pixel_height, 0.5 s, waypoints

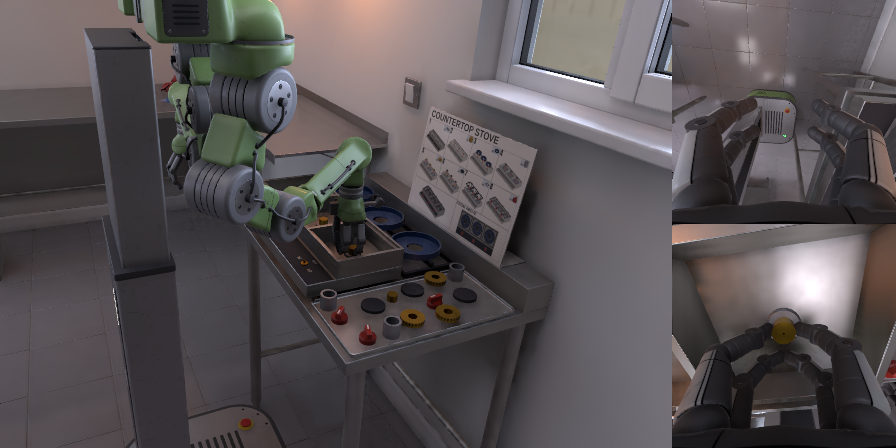R 62 662 1242, 0 100 0, 35 0 -94, 19, tips 18 -17 146, 18 18 146, -18 4 145, -18 -5 145. L -402 608 1523, 0 100 0, 88 0 48, 60, tips 18 38 147, 18 -38 146, -18 -38 146, -18 38 146. Base. Camera 728, 2 43 90, 100 -5 0

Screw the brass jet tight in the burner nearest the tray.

R346245067500586500485t500529485i500458474m500463472r500537472 L190180121500500500501t500500500i500499501m500499501r500501501 B500500500
